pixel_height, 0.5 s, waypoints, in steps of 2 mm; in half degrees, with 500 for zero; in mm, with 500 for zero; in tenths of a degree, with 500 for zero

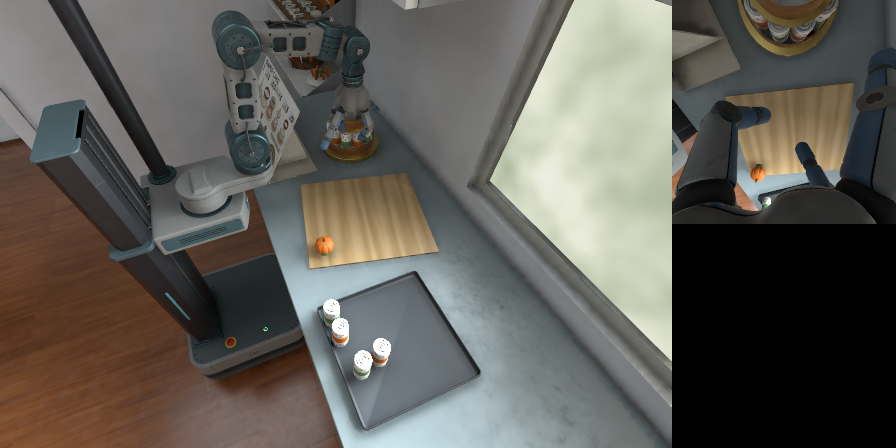R 39 635 888, 1 100 0, 73 0 -68, 54, tips 0 -37 158, 124 0 138, 0 36 158, -124 0 138. Base. Camera 1683, -1 78 63, 100 2 0

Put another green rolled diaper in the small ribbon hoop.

R345182507499462501499t500500500i500500500m500500500r500500500 B500500500
